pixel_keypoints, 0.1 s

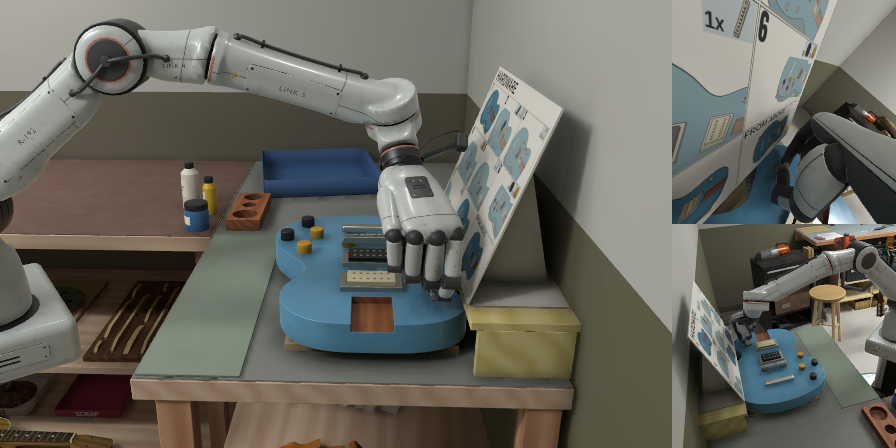R 141 107 983, 2 95 31, 24 30 -92, 0, tips 25 52 153, 26 79 155, 9 64 89, -14 61 79, -31 59 72. Base. Camera 512, 0 -94 -35

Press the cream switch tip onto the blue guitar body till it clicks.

R594505505589614507595624502t503521490i504480489m500500500r500500500l501500500 B500500500
